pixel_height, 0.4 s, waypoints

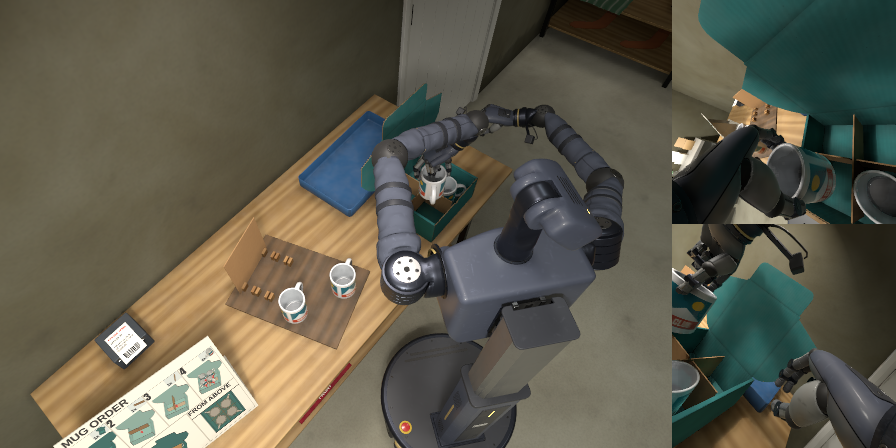R 407 1235 1165, -55 82 16, -79 -57 23, 17, tips 15 31 125, 24 63 125, 6 63 125, -10 40 66, -21 39 60. L 242 1209 962, 3 98 -17, 100 -2 4, 74, tips 15 -1 125, 24 -91 125, 6 -91 126, -10 -42 56, -22 -42 51. Base. Camera 1451, -5 84 54, 100 6 0

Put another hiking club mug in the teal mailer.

R473130215500500500499t500499500i500500500m500500500r500500499l500500500 L430190153498484502485t501476500i499512500m500510499r500500500l500500500 B500500500
